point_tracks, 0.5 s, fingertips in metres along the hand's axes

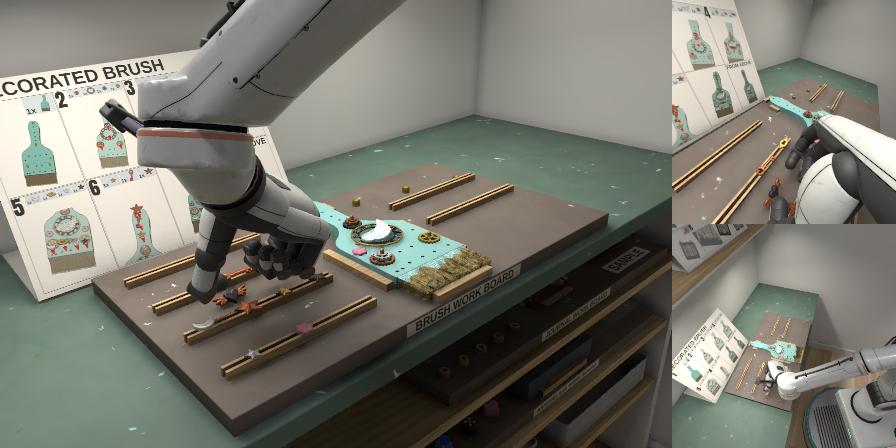R -115 67 727, -27 77 58, 59 -34 73, 27, tips 23 33 155, 24 100 157, 9 62 105, -14 57 94, -30 56 85. Base. Camera 1205, -4 -91 -41
0: (258.2, 199.2, 0.658)
1: (223.4, 287.8, 0.710)
2: (251.4, 271.8, 0.745)
3 thumb: (0.023, 0.033, 0.155)
4 index: (0.024, 0.100, 0.157)
5 middle: (0.009, 0.062, 0.105)
6 ring: (-0.014, 0.057, 0.094)
7 little: (-0.030, 0.056, 0.085)
base: (0.000, 0.000, 0.000)

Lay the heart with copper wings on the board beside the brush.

0: (264.9, 212.0, 0.651)
1: (221.9, 295.7, 0.705)
2: (247.3, 277.2, 0.741)
3 thumb: (0.024, 0.033, 0.155)
6 ring: (-0.014, 0.057, 0.093)
